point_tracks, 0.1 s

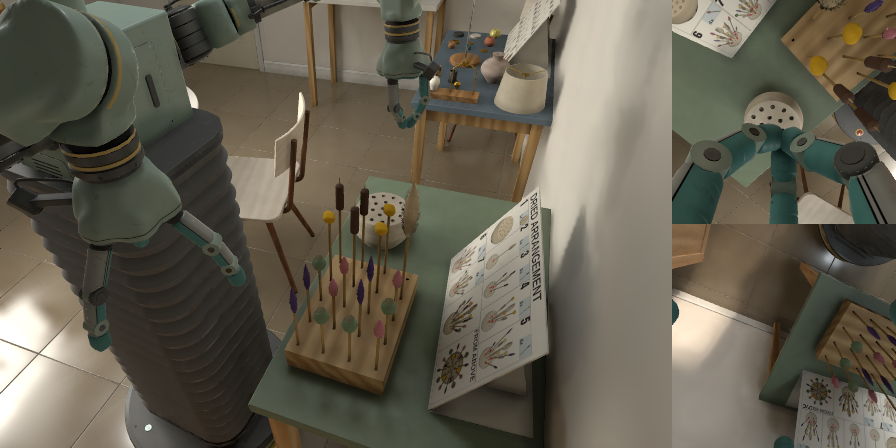R -190 60 493, 3 75 66, 45 -60 66, 142, tips 0 -82 147, 71 41 147, -71 41 147. L 131 -200 878, 11 81 57, -58 52 -63, 0, tips 0 5 147, 7 -4 148, -8 -5 147. Base. Camera 862, -4 -75 -66
0: (120.9, 190.2, 0.413)
1: (99.6, 336.0, 0.439)
2: (206.8, 232.4, 0.546)
3: (0.000, -0.082, 0.147)
4: (0.071, 0.041, 0.147)
5: (-0.071, 0.041, 0.147)
10: (401.7, 55.2, 0.809)
11: (400.8, 120.9, 0.872)
12: (405.8, 117.0, 0.884)
13: (0.000, 0.005, 0.147)
14: (0.007, -0.004, 0.148)
15: (-0.008, -0.005, 0.147)
base: (0.000, 0.000, 0.000)

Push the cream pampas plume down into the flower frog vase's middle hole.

0: (120.8, 189.6, 0.413)
1: (99.6, 335.4, 0.440)
2: (206.8, 231.9, 0.546)
10: (402.8, 59.3, 0.798)
11: (401.7, 125.6, 0.861)
12: (406.8, 121.6, 0.873)
13: (0.000, 0.002, 0.145)
14: (0.002, -0.001, 0.144)
15: (-0.004, -0.002, 0.144)
